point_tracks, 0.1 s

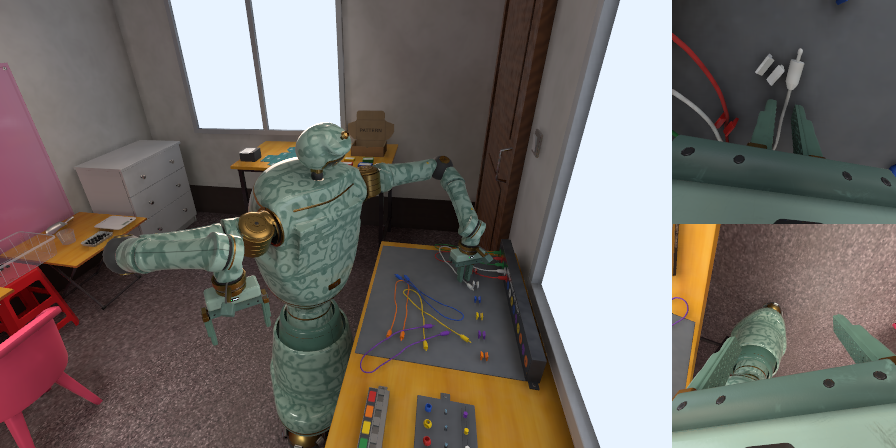R -214 239 834, 5 87 49, -91 24 -34, 110. L 467 197 1348, 4 87 49, -97 16 -20, 20. Base. Camera 860, -5 -87 -48
0: (230.3, 286.7, 0.776)
1: (268.2, 318.7, 0.856)
2: (211.1, 338.3, 0.813)
10: (467.1, 249.3, 1.289)
11: (457.8, 277.7, 1.344)
12: (467.5, 275.7, 1.351)
base: (0.000, 0.000, 0.000)

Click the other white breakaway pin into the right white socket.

0: (230.3, 286.7, 0.776)
1: (268.2, 318.7, 0.857)
2: (211.1, 338.3, 0.813)
10: (467.0, 249.7, 1.290)
11: (457.7, 278.2, 1.345)
12: (467.4, 276.1, 1.353)
base: (0.000, 0.000, -0.001)
